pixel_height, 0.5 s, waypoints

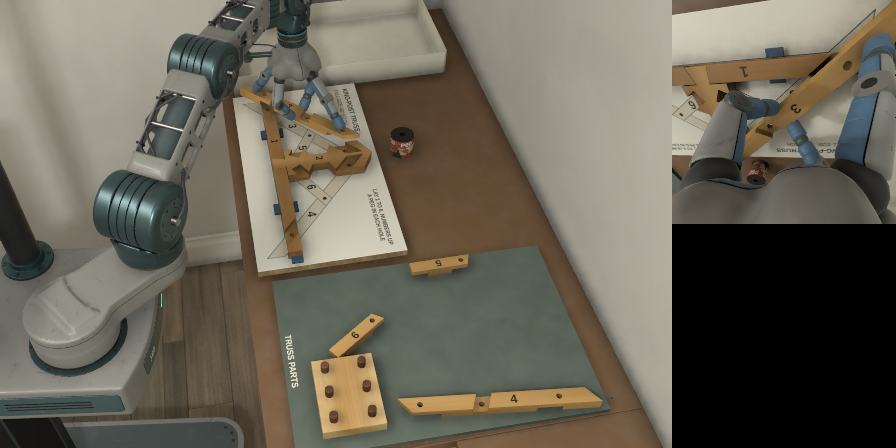R -100 1042 1307, 1 100 -9, 64 6 77, 20, tips 0 -21 156, 116 0 145, 0 18 155, -117 0 144. Base. Camera 1115, -1 73 68, 100 2 0

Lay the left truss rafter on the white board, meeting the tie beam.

R296110069500500500485t500516492i494500504m500473483r506500505 B500500500
